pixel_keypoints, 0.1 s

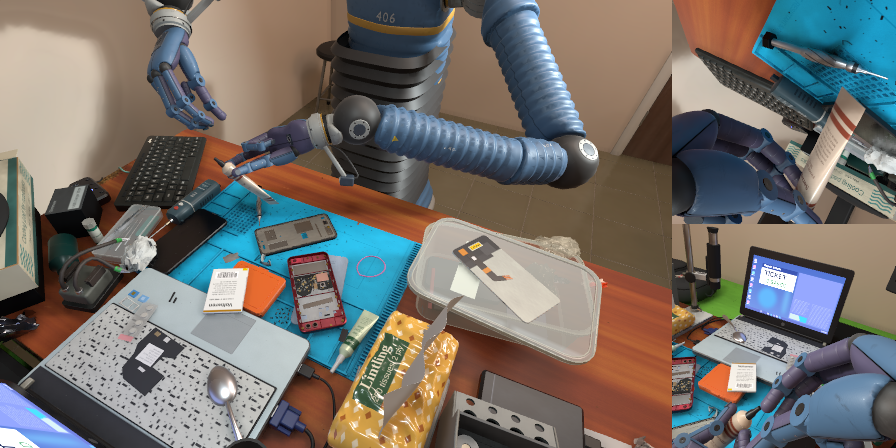R -216 -188 647, 50 78 37, -39 59 -71, 24, tips 15 22 145, 23 61 142, 6 61 142, -9 31 71. L -177 -97 665, -77 45 -45, 57 18 -80, 21, tips 15 -25 145, 23 -62 142, 7 -60 141, -9 -36 58. Camera 521, 1 -72 -69

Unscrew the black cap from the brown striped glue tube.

R333242503385334499371347505t500500500i500500500m500500500r500500500 L460386520407409518402410500t500491500i499508497m500502499r500501500
